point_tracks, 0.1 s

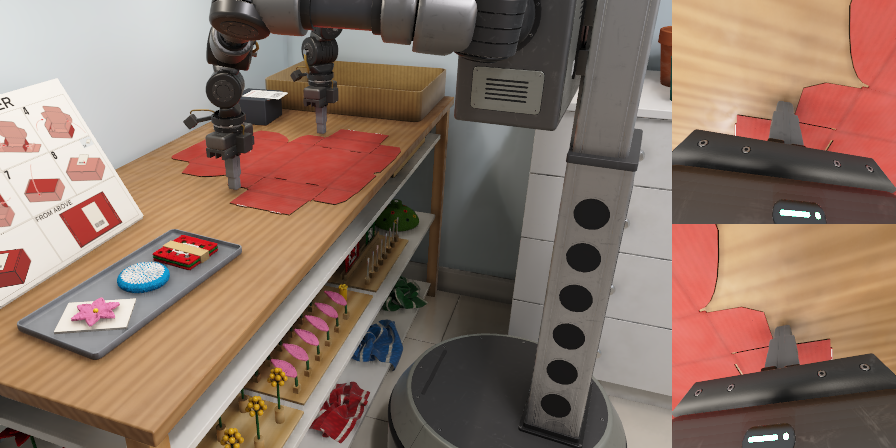R -39 -258 1679, 1 90 44, 43 -40 81, 0. L -219 -88 1337, 1 90 44, 43 -40 81, 0. Base. Camera 1283, -1 -90 -44
0: (319.6, 83.4, 1.626)
1: (318.9, 128.6, 1.671)
2: (322.2, 126.6, 1.687)
10: (228.5, 128.3, 1.285)
11: (235.9, 180.4, 1.345)
12: (230.7, 183.7, 1.329)
base: (0.000, 0.000, 0.000)

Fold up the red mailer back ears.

0: (319.6, 87.1, 1.628)
1: (318.8, 132.1, 1.673)
2: (322.1, 130.1, 1.689)
10: (229.7, 132.3, 1.290)
11: (236.9, 184.0, 1.351)
12: (231.7, 187.3, 1.335)
